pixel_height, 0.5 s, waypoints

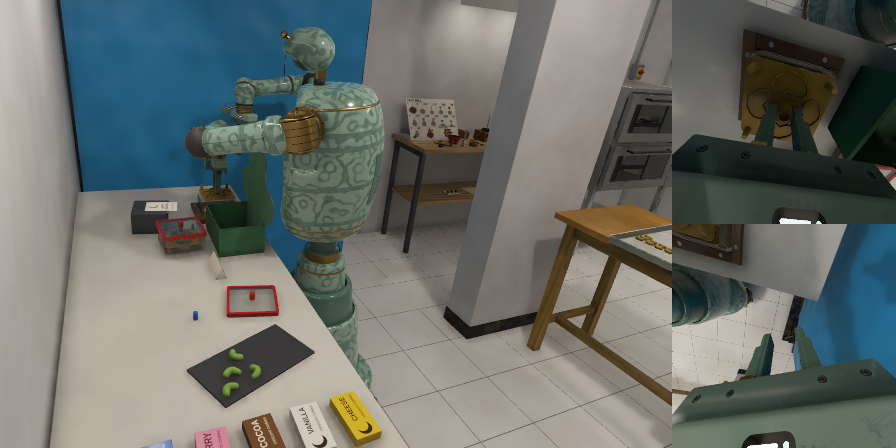R -331 495 1874, -1 100 0, -79 0 62, 31. L -379 613 1619, -1 100 -1, 43 0 -90, 21. Base. Camera 715, 4 40 91, 99 -10 0

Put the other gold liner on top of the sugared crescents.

R242141220 L216190094500500500495 B500500500
